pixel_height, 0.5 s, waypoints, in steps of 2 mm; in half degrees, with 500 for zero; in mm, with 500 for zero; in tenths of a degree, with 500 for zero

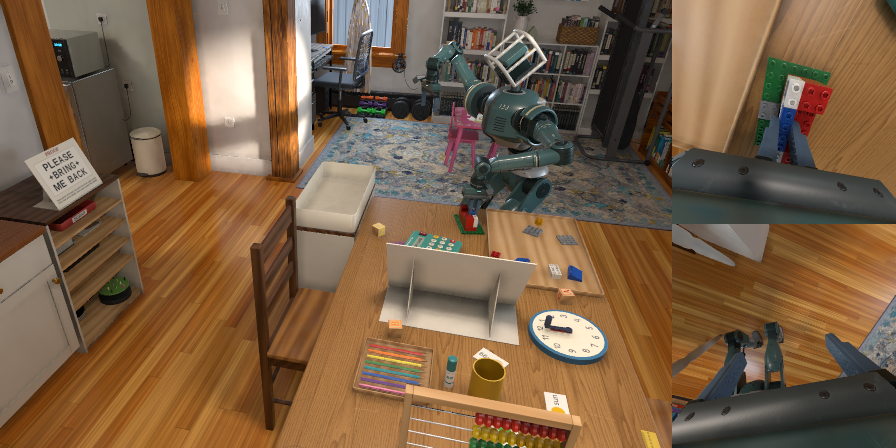R 482 714 2478, 0 100 0, -34 0 94, 110. L 583 966 1815, -2 100 2, -100 -2 0, 15. Base. Camera 1768, 1 49 87, 100 -1 0

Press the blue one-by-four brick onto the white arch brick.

R428106527500500500500 L472210403501500500486 B500500500
